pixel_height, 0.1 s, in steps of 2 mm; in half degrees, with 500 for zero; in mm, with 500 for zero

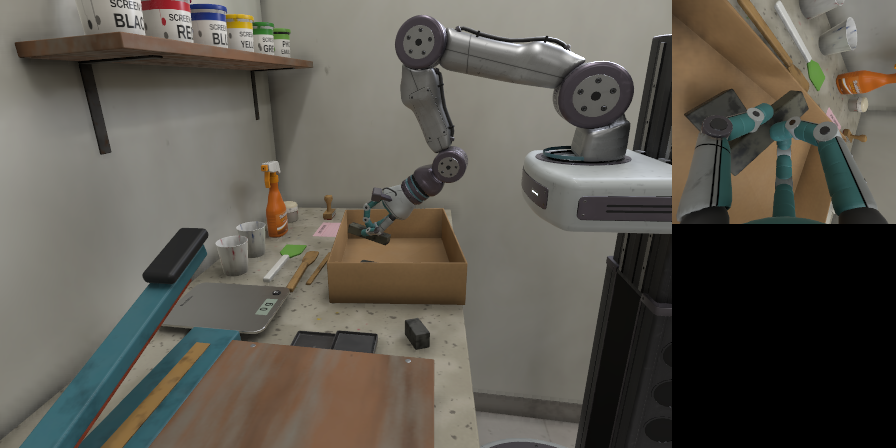R 49 299 855, -73 62 29, 3 -38 92, 15, tips 0 -18 122, -6 -3 109, -15 9 122. Camera 1270, -2 32 95, 100 5 0

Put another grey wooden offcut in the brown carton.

R372231469500513500485t499526484i500501502m530479472
